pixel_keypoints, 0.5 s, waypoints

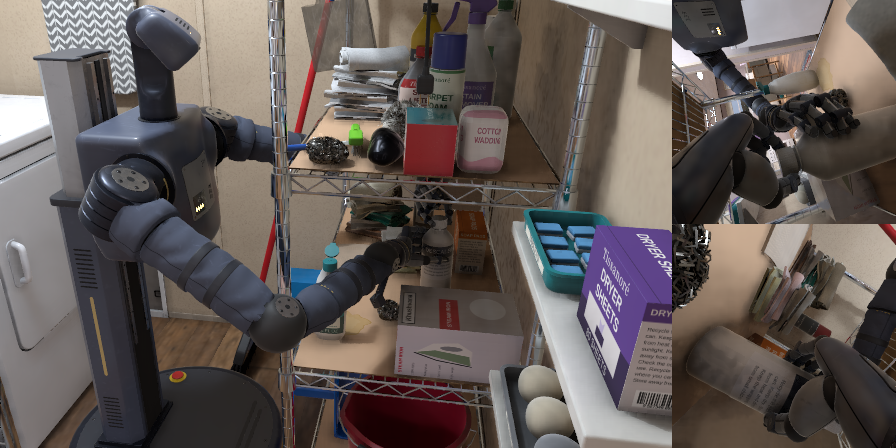R 230 70 1318, 92 9 39, -35 -32 88, 63, tips 14 11 124, 20 90 125, 4 89 125, -13 89 122, -28 85 109. L 239 -7 1292, 26 81 -52, 95 -12 28, 14, tips 17 -28 123, 14 -70 126, 7 -44 63, -10 -43 56, -22 -41 51. Camera 1347, 1 -91 -41

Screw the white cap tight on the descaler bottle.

R552538498604552505590536495t507538490i499476498m500485498r501491500l500498500 L585432501605493500597494503t497468487i508542480m500500500r500500499l500500500
